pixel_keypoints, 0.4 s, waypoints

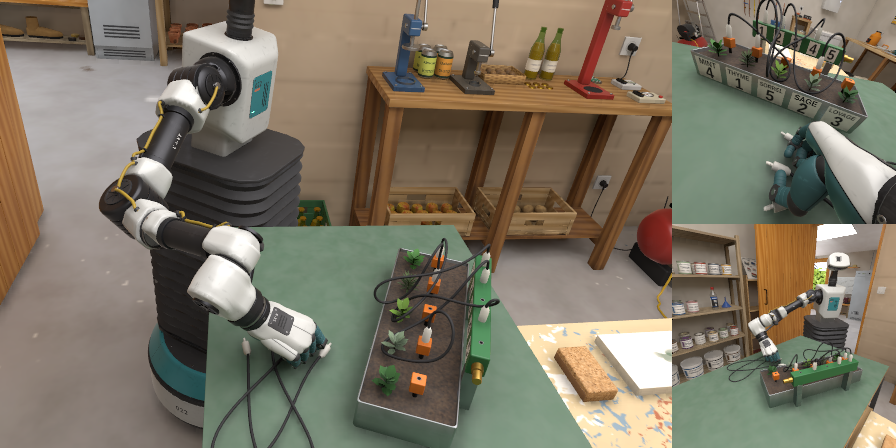R -71 217 944, 0 58 81, 97 21 -15, 10, tips 19 29 107, 18 65 108, 7 43 74, -10 40 66, -21 39 60. Base. Camera 701, 9 -84 -54

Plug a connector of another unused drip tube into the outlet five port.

R456642503455683503468688503t497500500i500500500m500500500r500500500l500500500 B500500500
